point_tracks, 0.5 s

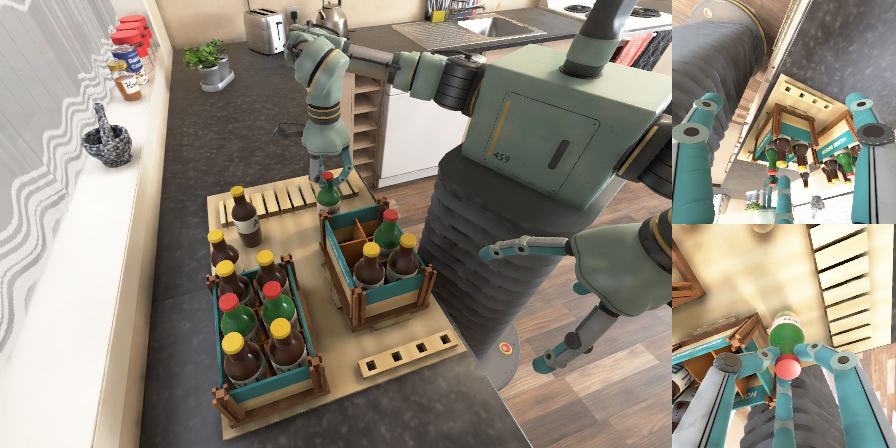R -18 -96 702, 2 70 72, 53 -62 59, 18, tips 0 -14 146, 18 11 146, -14 8 145. L 262 95 408, -22 49 84, -27 80 -53, 142, tips 0 82 147, 71 -41 147, -71 -40 147. Base. Camera 607, -2 -69 -72
0: (324.3, 130.7, 0.616)
1: (322.0, 184.3, 0.691)
2: (331.2, 175.2, 0.713)
3: (0.000, -0.014, 0.146)
4: (0.018, 0.011, 0.146)
5: (-0.014, 0.008, 0.145)
10: (633.0, 261.1, 0.307)
11: (543.7, 362.2, 0.365)
12: (533.8, 244.3, 0.451)
13: (0.000, 0.082, 0.147)
14: (0.071, -0.041, 0.147)
15: (-0.071, -0.040, 0.147)
base: (0.000, 0.000, 0.000)

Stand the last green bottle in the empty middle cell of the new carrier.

0: (323.8, 70.2, 0.524)
1: (321.1, 139.6, 0.599)
2: (331.9, 130.8, 0.621)
3: (0.000, 0.012, 0.129)
4: (-0.015, -0.010, 0.120)
5: (0.018, -0.009, 0.119)
10: (633.3, 261.0, 0.307)
11: (543.9, 362.1, 0.365)
12: (534.0, 244.2, 0.451)
15: (-0.071, -0.041, 0.147)
